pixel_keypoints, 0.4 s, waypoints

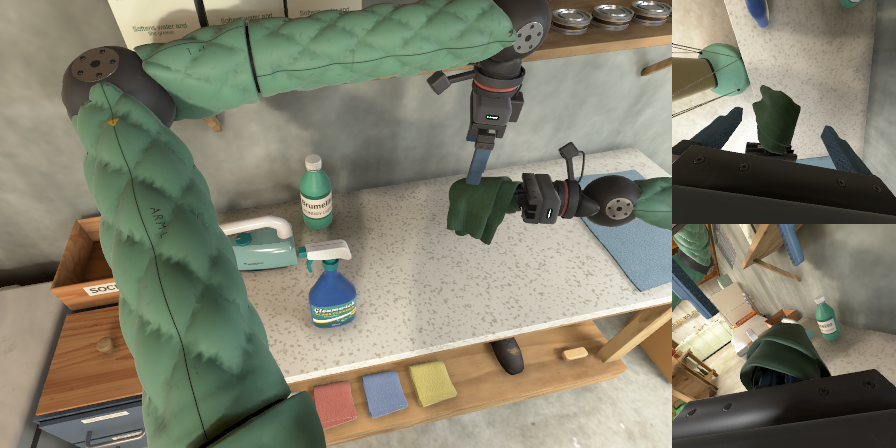R 270 -55 705, -95 -8 29, 29 -51 81, 5. L 236 -119 648, 2 68 74, 23 -72 65, 110. Base. Camera 804, -2 -68 -73

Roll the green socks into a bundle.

R714461501643458503642452498 L654298499635364499634432501 B500500500
